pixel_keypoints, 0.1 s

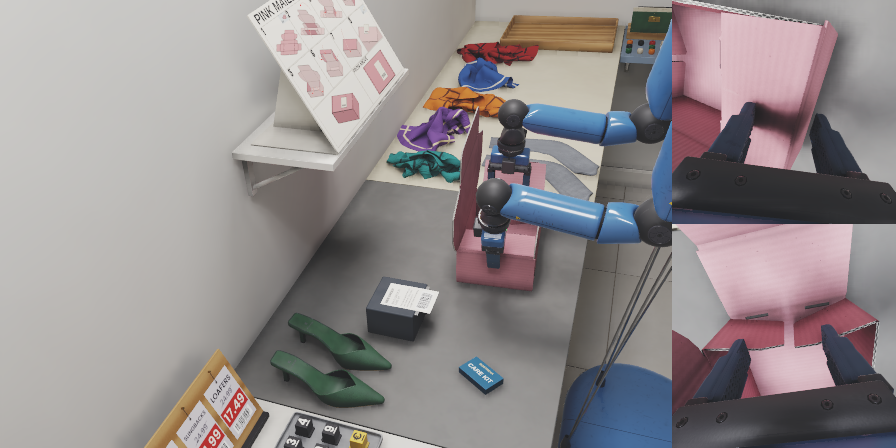R 458 -88 1810, 8 82 56, 95 12 -30, 77. L 376 63 1602, 21 54 81, -24 83 -49, 60. Base. Camera 1076, -9 -83 -56

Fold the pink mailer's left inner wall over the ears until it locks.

R672395503650452504690457502 L657491514655559506659524509
